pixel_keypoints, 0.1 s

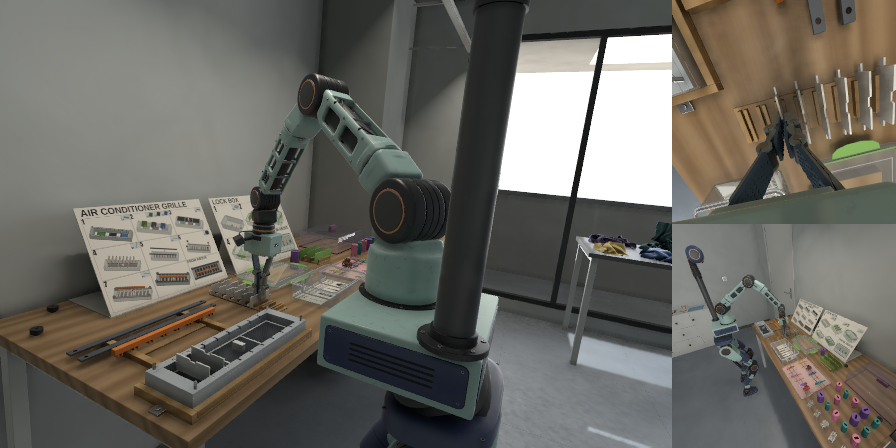R -225 201 1106, -9 98 18, -87 -16 46, 2. Base. Camera 1211, 8 -98 -17

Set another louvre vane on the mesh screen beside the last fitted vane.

R426539499426599501422597498 B500500500
